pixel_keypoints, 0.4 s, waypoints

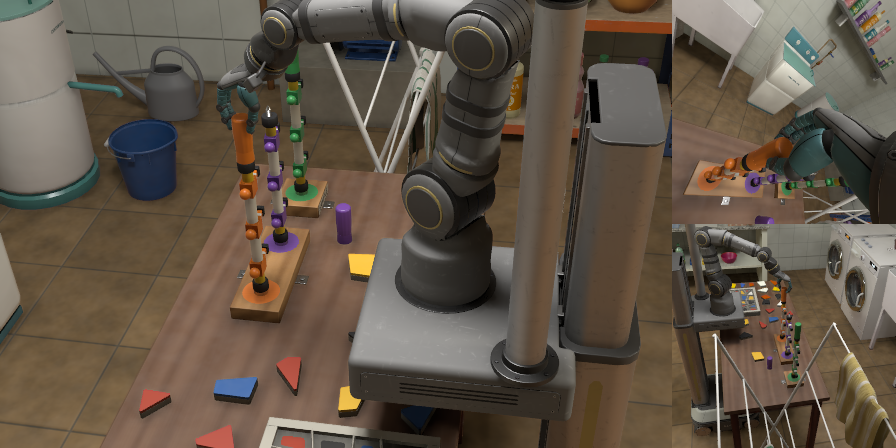R -146 -155 1439, 5 81 58, -79 -32 52, 21, tips 13 23 104, 20 57 105, 5 57 105. Base. Camera 1069, -4 -81 -58

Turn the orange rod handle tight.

R397244500405356500406344500t503534483i497481492m500482492 B500500500
